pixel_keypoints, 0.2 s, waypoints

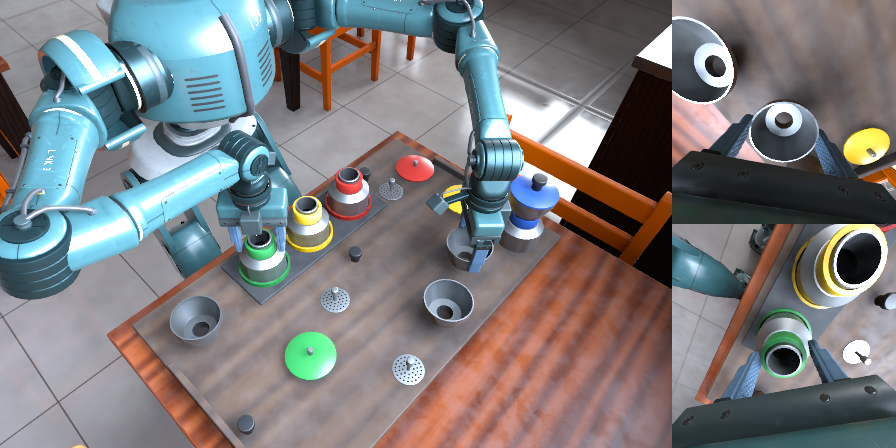R -136 35 897, 0 65 76, 100 -1 0, 66. L 243 40 911, 0 65 76, -1 -76 65, 83. Base. Camera 793, 0 -65 -76

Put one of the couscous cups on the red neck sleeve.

R415459500398528500448527500 L613414495598458492606516499 B499500500
